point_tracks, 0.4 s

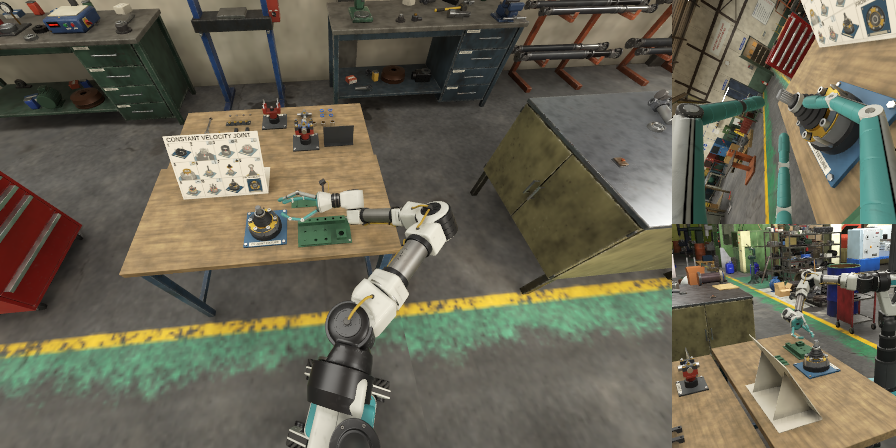R -217 -76 1039, -99 9 9, 12 54 83, 55, tips 0 -34 199, 29 17 199, -29 17 199. Base. Head -76 56. Camera 990, 0 -55 -83
0: (310.9, 201.8, 1.028)
1: (279.4, 198.9, 1.008)
2: (284.9, 209.8, 1.071)
3: (0.000, -0.034, 0.199)
4: (0.029, 0.017, 0.199)
5: (-0.029, 0.017, 0.199)
base: (0.000, 0.000, 0.000)
head: (-1.325, 0.977)

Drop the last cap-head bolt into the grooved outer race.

0: (321.4, 198.8, 1.013)
1: (289.4, 195.4, 0.990)
2: (294.6, 207.4, 1.057)
3: (0.000, -0.035, 0.199)
4: (0.031, 0.018, 0.199)
5: (-0.032, 0.018, 0.199)
